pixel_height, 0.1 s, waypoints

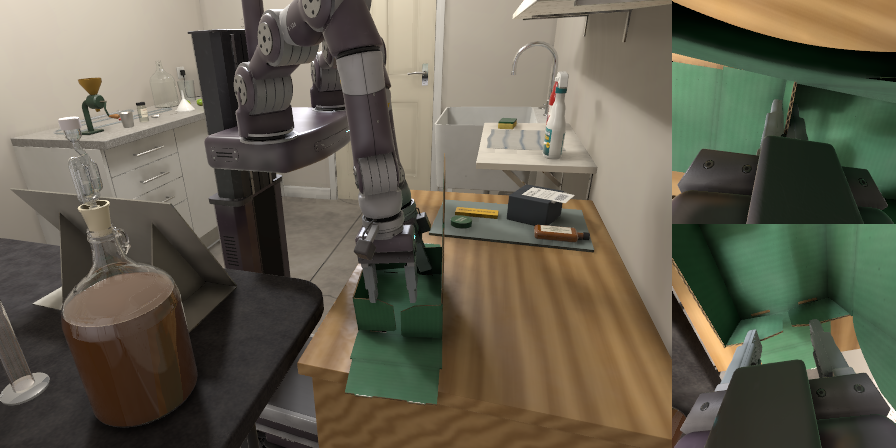R 79 428 668, 11 99 -3, 96 -11 -25, 60. L 176 490 881, 37 92 -8, -21 0 -98, 6. Base. Camera 519, -2 40 92, 100 5 0

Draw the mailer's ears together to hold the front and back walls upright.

R396297083502496509501 L423266021501501500497 B500500500
